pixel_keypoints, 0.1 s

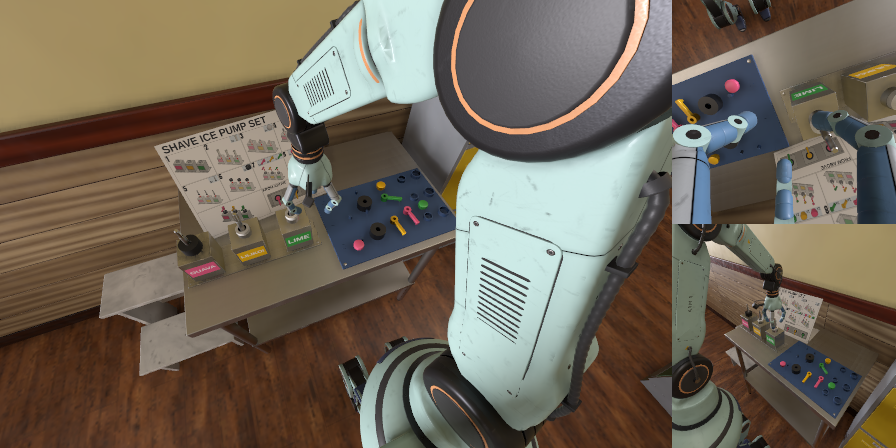R -55 -53 619, -1 55 84, -88 -40 25, 64, tips 0 -40 147, 35 20 146, -34 20 146. Base. Head -21 57. Camera 703, 0 -55 -84

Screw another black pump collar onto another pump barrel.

R499407516517468520481456507i500500500m499500500 B500500500
